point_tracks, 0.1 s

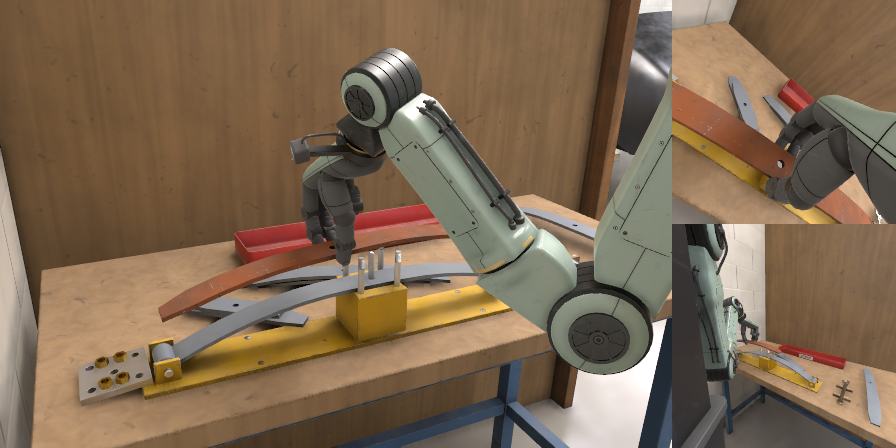R -3 29 837, 7 93 37, -41 -31 86, 39, tips 20 26 148, 31 84 150, 8 85 150, -14 52 67. Base. Camera 516, 0 -94 -35
0: (326.8, 161.5, 0.793)
1: (341.7, 251.5, 0.812)
2: (324.7, 236.9, 0.863)
3: (0.020, 0.026, 0.148)
4: (0.031, 0.084, 0.150)
5: (0.008, 0.085, 0.150)
6: (-0.014, 0.052, 0.067)
base: (0.000, 0.000, 0.000)

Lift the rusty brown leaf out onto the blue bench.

0: (316.5, 170.9, 0.769)
1: (326.9, 262.1, 0.792)
2: (314.4, 250.5, 0.830)
3: (0.022, 0.056, 0.140)
4: (0.030, 0.069, 0.146)
5: (0.007, 0.071, 0.145)
